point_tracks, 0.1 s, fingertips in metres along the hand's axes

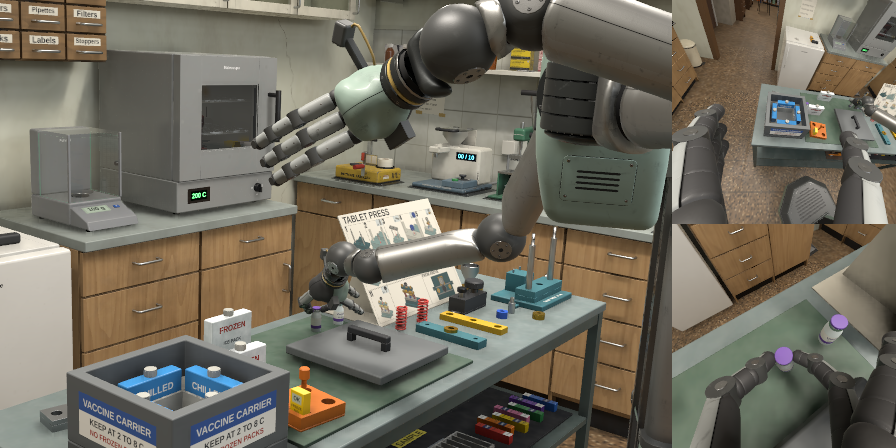R -45 203 2007, -26 54 80, 94 -4 33, 17, tips 0 -18 145, 23 102 129, 0 17 148, -23 102 129. L -22 -93 986, -61 36 70, 66 -26 71, 126, tips 0 76 145, 23 -74 147, 0 -74 147, -23 -74 147. Base. Camera 678, 5 -98 -20
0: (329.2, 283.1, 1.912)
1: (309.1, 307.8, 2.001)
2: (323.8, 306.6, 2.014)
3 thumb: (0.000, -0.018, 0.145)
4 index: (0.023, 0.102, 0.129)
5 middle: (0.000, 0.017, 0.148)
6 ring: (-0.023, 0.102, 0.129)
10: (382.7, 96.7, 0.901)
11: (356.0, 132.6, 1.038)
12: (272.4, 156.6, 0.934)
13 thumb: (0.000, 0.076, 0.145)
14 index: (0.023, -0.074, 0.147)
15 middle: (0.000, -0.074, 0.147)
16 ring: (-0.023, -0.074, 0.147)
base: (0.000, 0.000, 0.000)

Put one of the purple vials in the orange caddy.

0: (329.2, 283.3, 1.912)
1: (312.4, 307.8, 2.004)
2: (320.6, 307.1, 2.011)
3 thumb: (0.000, -0.011, 0.142)
4 index: (0.023, 0.096, 0.134)
5 middle: (0.000, 0.002, 0.142)
6 ring: (-0.023, 0.096, 0.134)
